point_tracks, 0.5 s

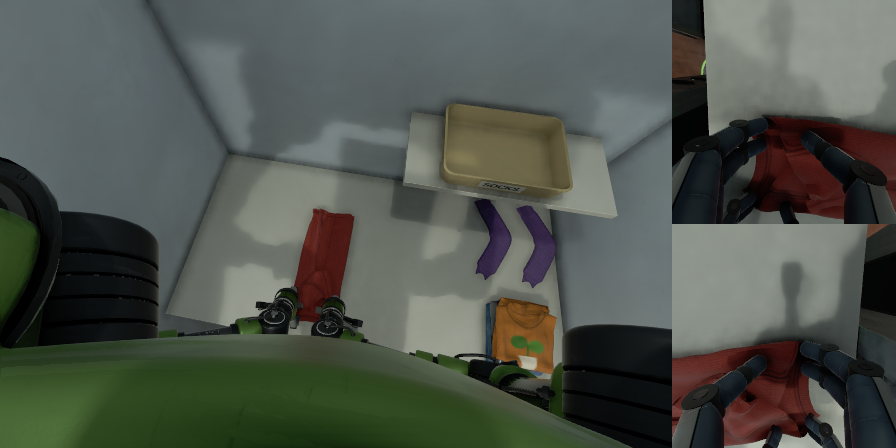R -16 284 907, -5 37 93, -24 90 -37, 35, tips 0 -27 146, 12 25 147, -12 25 147. L -128 263 916, 6 38 93, 8 -93 37, 35, tips 0 26 146, 12 -25 147, -12 -25 147. Base. Camera 967, 0 -40 -92
0: (331.3, 312.5, 0.796)
1: (331.9, 306.9, 0.917)
2: (327.6, 325.1, 0.897)
3: (0.000, -0.027, 0.146)
4: (0.012, 0.025, 0.147)
5: (-0.012, 0.025, 0.147)
10: (285.5, 303.4, 0.805)
11: (294.9, 299.2, 0.926)
12: (292.5, 317.4, 0.906)
13: (0.000, 0.026, 0.146)
14: (0.012, -0.025, 0.147)
15: (-0.012, -0.025, 0.147)
base: (0.000, 0.000, 0.000)

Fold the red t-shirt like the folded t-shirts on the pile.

0: (331.5, 312.5, 0.799)
1: (331.8, 308.0, 0.919)
2: (328.0, 323.8, 0.901)
3: (0.000, -0.020, 0.146)
4: (0.012, 0.020, 0.147)
5: (-0.012, 0.020, 0.147)
10: (285.6, 302.8, 0.809)
11: (294.7, 300.1, 0.929)
12: (292.6, 316.3, 0.910)
13: (0.000, 0.022, 0.146)
14: (0.012, -0.020, 0.147)
15: (-0.012, -0.020, 0.147)
